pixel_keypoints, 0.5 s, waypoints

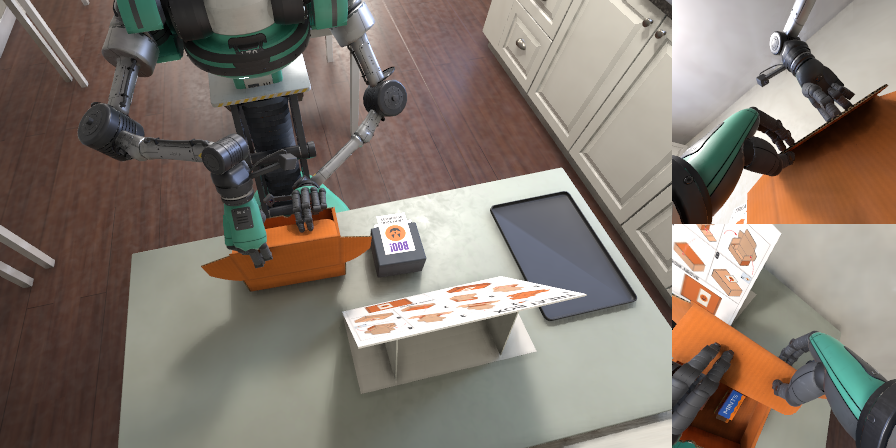R -152 43 793, 1 35 94, 18 92 -35, 26, tips 15 29 123, 23 69 125, 7 69 124, -10 40 60, -21 39 55. L -63 10 819, 18 80 -57, 6 57 82, 6, tips 16 -35 124, 25 -56 125, 6 -56 125, -10 -43 56, -22 -41 51. Base. Camera 927, -4 -52 -86

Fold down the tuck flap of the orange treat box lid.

R414500505425511506429549501t500491501i500503500m500504501r500500506l500499505 L463440505471511516467493496t499510500i499488500m500488501r500504508l501502507 B500500500
